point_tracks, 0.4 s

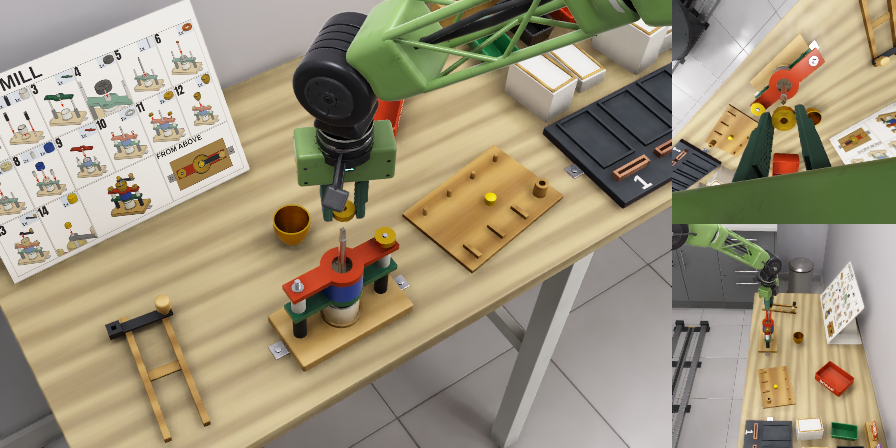R 9 -12 1106, 0 60 80, -99 10 -8, 28. Base. Camera 1099, 1 -61 -79
0: (343.5, 148.2, 1.011)
1: (361.6, 211.2, 1.108)
2: (323.1, 215.0, 1.104)
base: (0.000, 0.000, 0.000)

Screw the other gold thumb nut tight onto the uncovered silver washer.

0: (307.7, 171.4, 0.993)
1: (323.1, 228.3, 1.095)
2: (296.1, 243.6, 1.081)
